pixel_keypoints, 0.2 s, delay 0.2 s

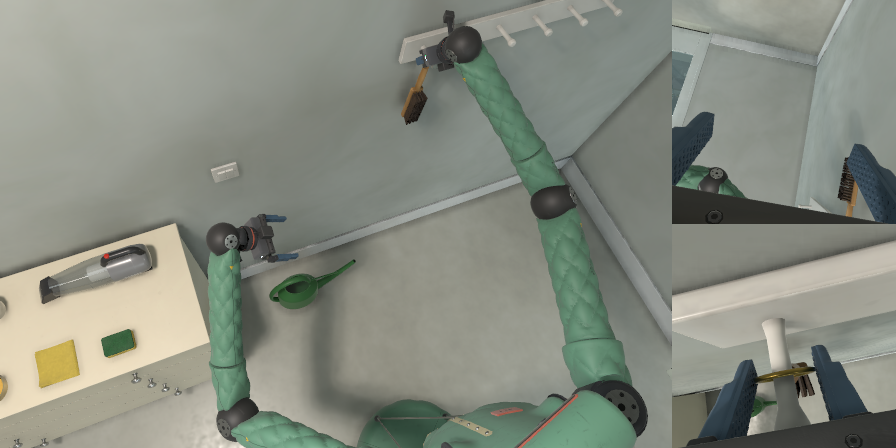R 264 -473 1418, -24 -16 96, 93 -31 18, 45. L -141 39 1440, 74 0 67, -32 -88 35, 110. Camera 1700, 6 -39 -92

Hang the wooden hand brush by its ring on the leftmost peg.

R609242500576259499604247502 L416520500
